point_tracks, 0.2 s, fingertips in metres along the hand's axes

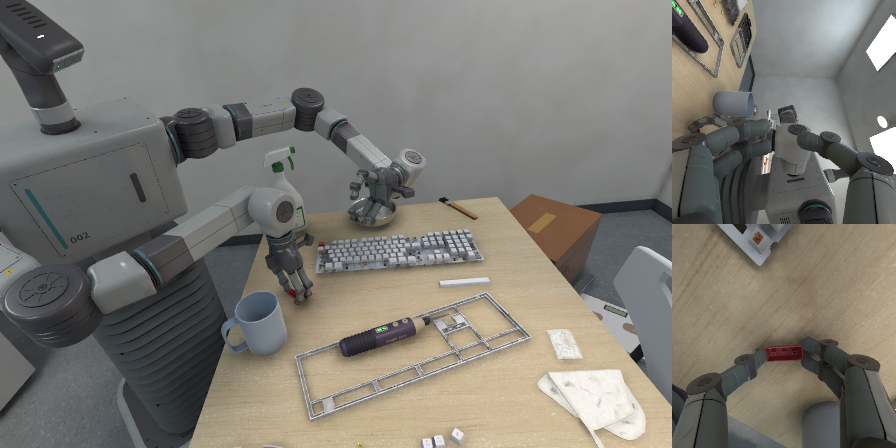R -104 165 828, 11 84 52, 70 31 -64, 37, tips 0 -27 145, 12 27 146, -12 27 146. L 37 -39 745, -65 47 -60, -12 -84 -53, 25, tips 0 21 129, 12 -21 130, -12 -20 131. Camera 581, -11 -84 -53
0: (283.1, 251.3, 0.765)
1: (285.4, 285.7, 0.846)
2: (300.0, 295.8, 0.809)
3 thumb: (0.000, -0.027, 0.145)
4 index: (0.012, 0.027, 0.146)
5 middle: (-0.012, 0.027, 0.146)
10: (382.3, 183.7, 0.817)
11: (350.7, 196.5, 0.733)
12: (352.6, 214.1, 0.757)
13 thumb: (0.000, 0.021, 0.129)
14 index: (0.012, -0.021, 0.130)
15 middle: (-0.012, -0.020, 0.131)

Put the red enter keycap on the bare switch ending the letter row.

0: (283.1, 251.3, 0.765)
1: (287.3, 286.9, 0.841)
2: (298.0, 294.4, 0.814)
3 thumb: (0.000, -0.019, 0.143)
4 index: (0.012, 0.020, 0.145)
5 middle: (-0.012, 0.020, 0.145)
10: (382.3, 183.7, 0.817)
11: (350.7, 196.4, 0.733)
12: (352.6, 214.1, 0.757)
13 thumb: (0.000, 0.022, 0.129)
